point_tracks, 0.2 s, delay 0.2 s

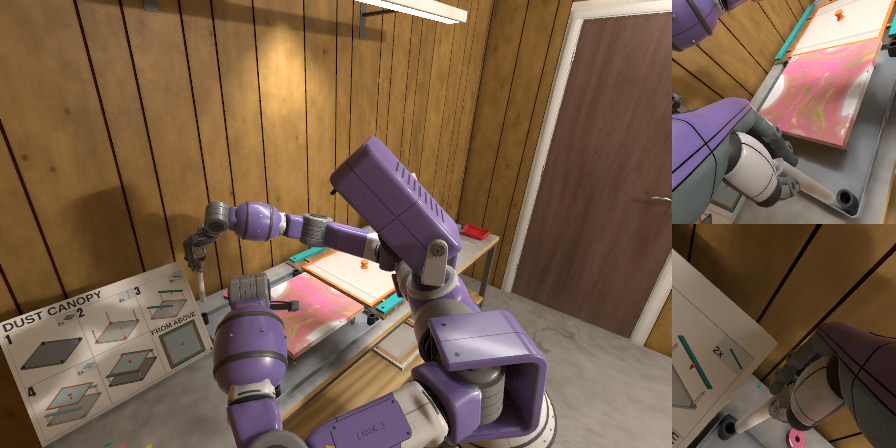R -441 137 1053, -5 91 40, -84 -25 48, 7, tips 15 35 124, 24 53 125, 6 61 125, -10 43 56. L -168 261 789, -6 91 41, 12 41 -90, 10, tips 15 -33 124, 24 -58 125, 6 -58 125, -10 -43 56. Base. Camera 1644, 1 -92 -40
0: (191.4, 232.2, 1.005)
1: (199.0, 267.6, 1.047)
2: (193.5, 264.8, 1.060)
3: (0.015, 0.035, 0.124)
4: (0.024, 0.053, 0.125)
5: (0.006, 0.061, 0.125)
6: (-0.010, 0.043, 0.056)
10: (262.8, 291.0, 0.740)
11: (264.0, 337.2, 0.775)
12: (264.9, 328.3, 0.802)
13: (0.015, -0.033, 0.124)
14: (0.024, -0.058, 0.125)
15: (0.006, -0.058, 0.125)
16: (-0.010, -0.043, 0.056)
base: (0.000, 0.000, 0.000)

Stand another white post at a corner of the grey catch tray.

0: (189.7, 243.6, 1.029)
1: (197.6, 277.5, 1.071)
2: (193.8, 275.6, 1.082)
3: (0.015, 0.044, 0.121)
4: (0.023, 0.052, 0.125)
5: (0.005, 0.052, 0.121)
10: (267.2, 301.0, 0.768)
11: (270.3, 343.9, 0.807)
12: (270.8, 338.0, 0.825)
13: (0.016, -0.043, 0.121)
14: (0.023, -0.051, 0.123)
15: (0.006, -0.052, 0.123)
